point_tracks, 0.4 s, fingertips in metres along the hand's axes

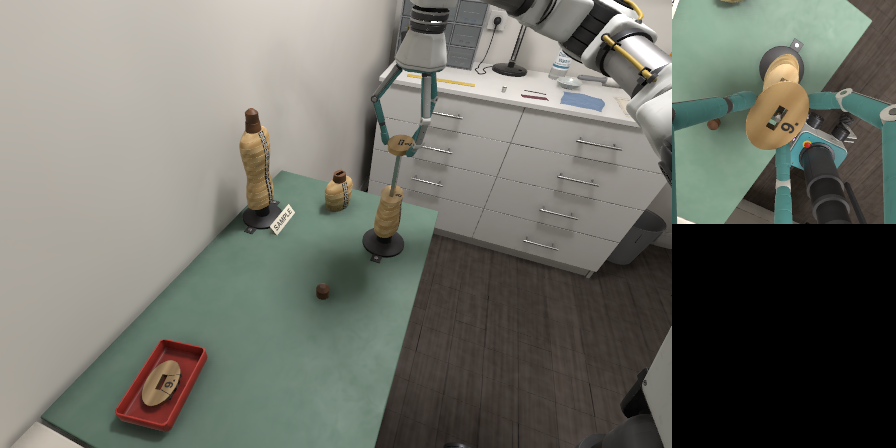R 137 -161 706, -5 76 65, 94 25 -22, 53, tips 0 -36 199, 27 15 199, -29 15 199. Base. Camera 604, 5 -76 -65
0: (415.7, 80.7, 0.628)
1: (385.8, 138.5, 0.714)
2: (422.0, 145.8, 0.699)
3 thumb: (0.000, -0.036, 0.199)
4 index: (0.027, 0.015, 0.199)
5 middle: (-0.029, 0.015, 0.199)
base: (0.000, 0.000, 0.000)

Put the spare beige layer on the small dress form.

0: (410.0, 109.3, 0.663)
1: (385.7, 161.9, 0.747)
2: (412.9, 167.9, 0.734)
3 thumb: (0.000, -0.023, 0.197)
4 index: (0.020, 0.006, 0.197)
5 middle: (-0.022, 0.005, 0.197)
